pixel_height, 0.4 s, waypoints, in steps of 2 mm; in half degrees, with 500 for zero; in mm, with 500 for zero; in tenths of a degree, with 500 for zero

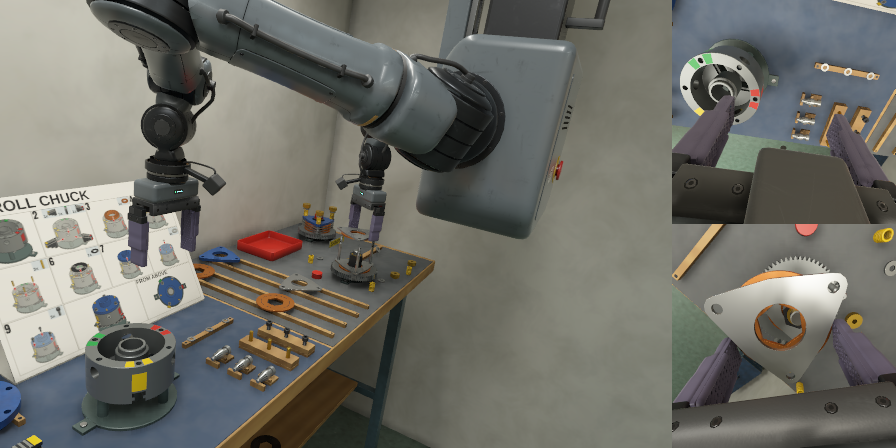R 129 372 1251, 0 100 0, -52 0 85, 90. L -249 302 748, 0 100 0, 48 0 88, 94. Base. Camera 1376, 4 28 96, 99 -14 0

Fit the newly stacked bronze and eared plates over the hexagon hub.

R363233493500501500490 L164249537500500500500 B500500500
